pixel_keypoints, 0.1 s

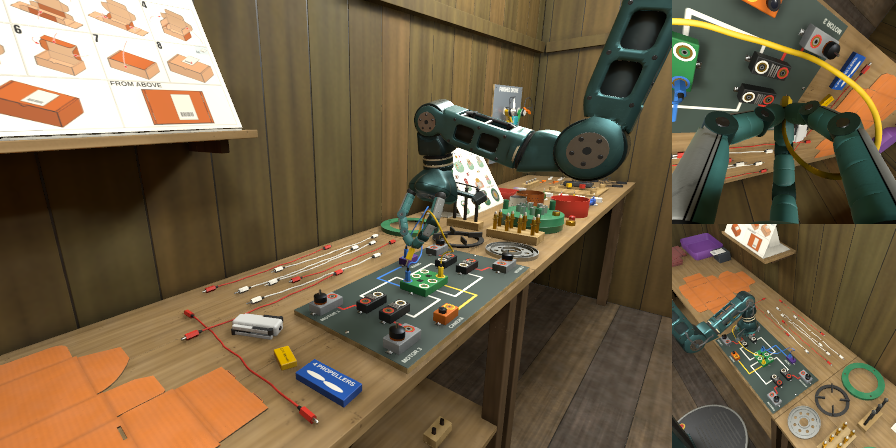R 160 33 743, -35 93 -9, -65 -31 -69, 1, tips 0 -8 152, 8 5 152, -8 4 152. Base. Camera 396, -3 -96 -27

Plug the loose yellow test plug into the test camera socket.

R597441500579524498576522503t500503499i494496497m506497497 B511500500
